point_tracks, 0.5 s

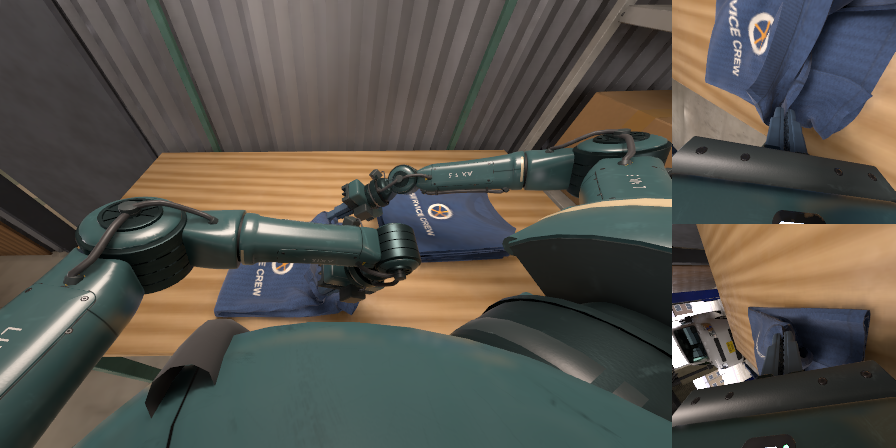R -8 -22 613, -77 36 53, 64 42 65, 3. L -21 136 474, -50 48 72, 86 26 43, 3. Base. Head -26 49. Camera 1322, 0 -66 -75
0: (369.9, 196.1, 0.549)
1: (329.2, 213.0, 0.605)
2: (334.8, 216.8, 0.620)
10: (358.2, 269.1, 0.388)
11: (329.9, 289.1, 0.479)
12: (320.0, 287.5, 0.469)
base: (0.000, 0.000, 0.000)
head: (-0.449, 0.848)

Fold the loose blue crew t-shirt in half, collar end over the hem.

0: (374.0, 200.3, 0.563)
1: (334.7, 217.2, 0.621)
2: (339.4, 220.3, 0.634)
10: (363.1, 276.0, 0.403)
11: (336.9, 294.4, 0.497)
12: (326.2, 292.9, 0.486)
